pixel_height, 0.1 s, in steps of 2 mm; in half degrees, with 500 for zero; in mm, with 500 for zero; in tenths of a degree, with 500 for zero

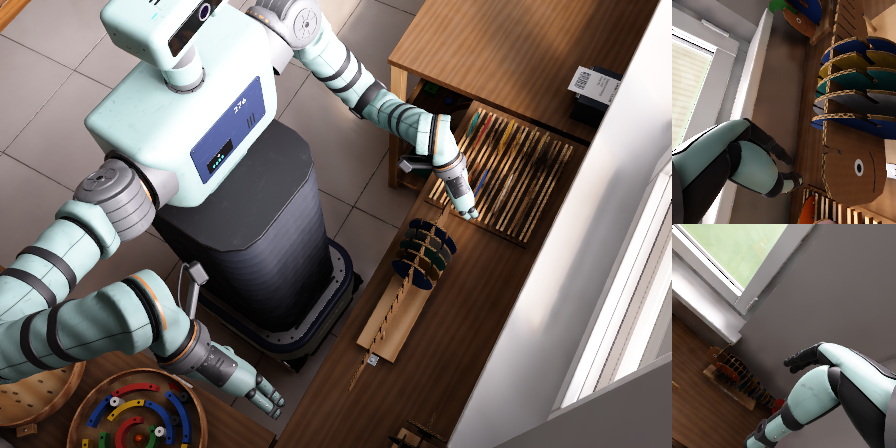R -168 813 141, 0 100 0, 82 0 -58, 81, tips 13 -10 103, 18 89 104, 3 90 105. L 190 1176 547, 29 95 11, -37 1 93, 5, tips 13 -27 105, 13 -52 106, 6 -37 62. Base. Camera 2091, -6 91 41, 100 7 0

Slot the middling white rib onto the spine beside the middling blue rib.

R246382639500500500500 L474203454501481500499t500500500i500500500m500500499 B500500500
